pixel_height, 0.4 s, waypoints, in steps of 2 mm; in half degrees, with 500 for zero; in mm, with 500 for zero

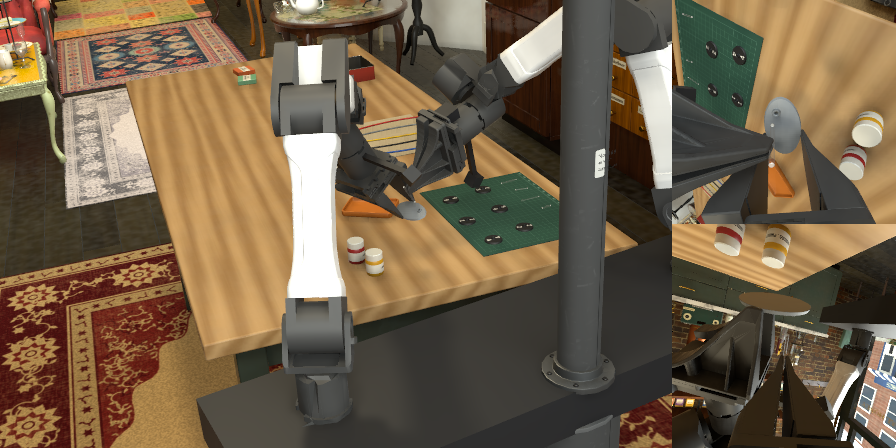R 71 576 1319, -79 33 -51, 58 15 -80, 2. L 56 619 1346, 36 85 38, -62 52 -58, 33. Camera 1526, -4 43 90, 100 9 0

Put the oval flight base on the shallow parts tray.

R413192470497499505498 L403204453500500500495
